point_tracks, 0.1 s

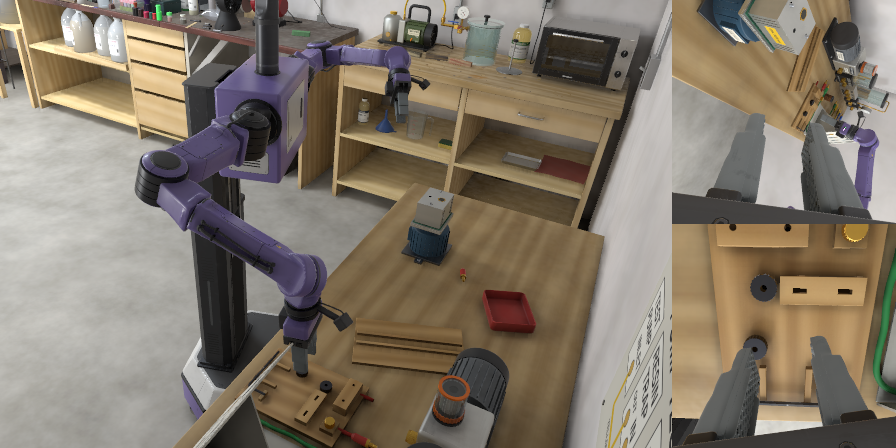R -63 270 1123, 0 85 53, -29 51 -81, 40. L 201 -329 1682, 2 92 -39, 10 -39 -92, 30. Base. Camera 934, 6 -85 -53
0: (302.1, 311.0, 1.059)
1: (308.9, 345.7, 1.147)
2: (298.9, 366.8, 1.098)
10: (398.7, 82.1, 1.729)
11: (403.0, 109.9, 1.659)
12: (399.5, 119.2, 1.705)
base: (0.000, 0.000, 0.000)

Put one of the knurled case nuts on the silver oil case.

0: (293.4, 330.6, 1.041)
1: (298.9, 364.8, 1.129)
2: (285.9, 385.9, 1.081)
10: (398.8, 82.2, 1.729)
11: (403.1, 110.0, 1.660)
12: (399.6, 119.3, 1.706)
